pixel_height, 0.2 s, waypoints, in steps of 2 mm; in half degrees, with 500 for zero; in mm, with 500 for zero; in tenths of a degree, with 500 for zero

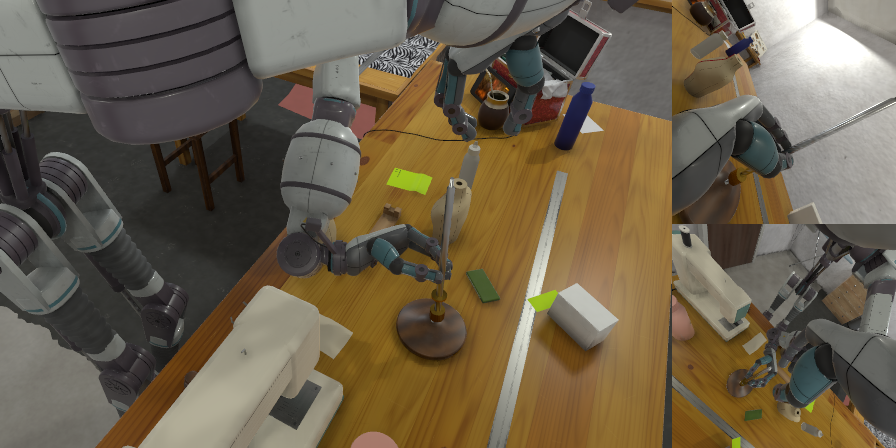R 208 353 547, 24 97 2, -95 23 23, 32, tips 21 32 153, 30 84 154, 6 85 155. L 194 656 556, 74 -9 -67, -68 -1 -74, 7, tips 23 -43 153, 29 -70 154, 6 -72 154. Base. Camera 1602, 2 70 71, 100 -3 0

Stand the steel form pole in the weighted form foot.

R489123625500500500499t500500500i500500501m500500500 L436272469500500501493t502481494i500512496m500505498 B500500500
